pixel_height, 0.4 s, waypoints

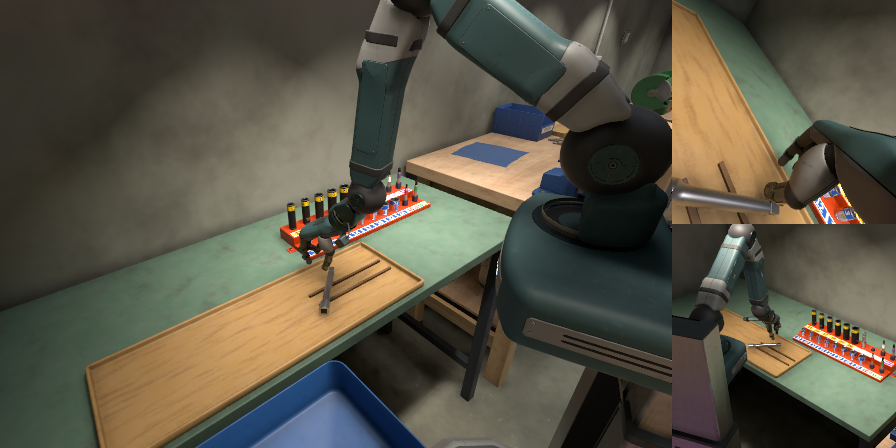R -58 497 700, -2 100 8, -87 -6 50, 16, tips 16 25 124, 16 69 126, 6 43 74. Base. Camera 554, -1 49 87, 100 3 0

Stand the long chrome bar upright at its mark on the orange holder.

R327257062535459484501t500500500i500499500m500500500 B500500500
